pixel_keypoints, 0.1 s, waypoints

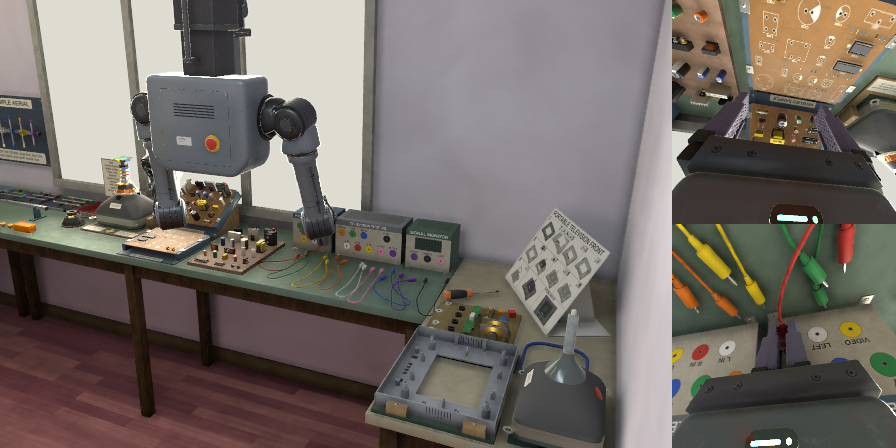R -52 69 2356, 15 76 64, -92 -13 38, 13. L -640 -68 2351, 15 76 63, -92 -13 38, 94. Base. Camera 887, 0 -95 -33

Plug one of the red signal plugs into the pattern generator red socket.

R483487504491521506486520504 L325436499324470499348475499 B500500500
